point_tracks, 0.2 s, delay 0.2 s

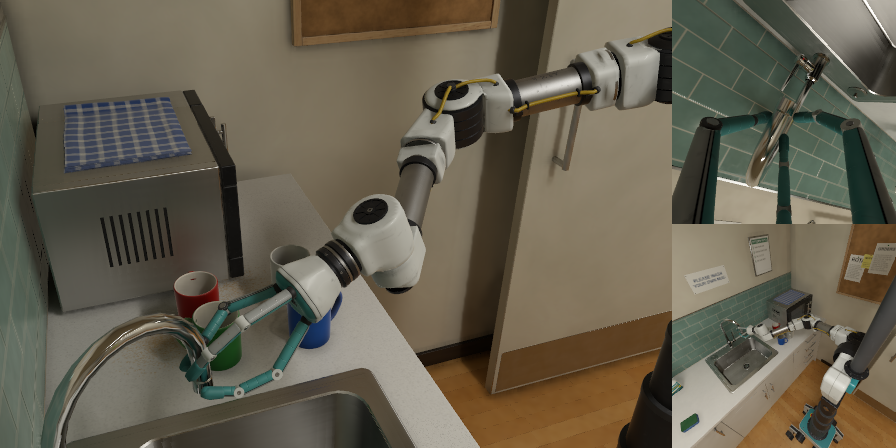R -164 181 770, -76 59 -27, 57 41 -71, 31, tips 0 -24 200, 18 11 200, -18 10 199. Base. Camera 1697, 0 -86 -51
0: (276.5, 311.2, 0.802)
1: (188.8, 362.3, 0.788)
2: (207.1, 387.3, 0.751)
3: (0.000, -0.024, 0.200)
4: (0.018, 0.011, 0.200)
5: (-0.018, 0.010, 0.199)
base: (0.000, 0.000, 0.000)

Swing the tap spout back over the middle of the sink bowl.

0: (318.0, 349.6, 0.743)
1: (222.5, 399.6, 0.736)
2: (238.9, 428.4, 0.700)
3: (0.000, -0.019, 0.199)
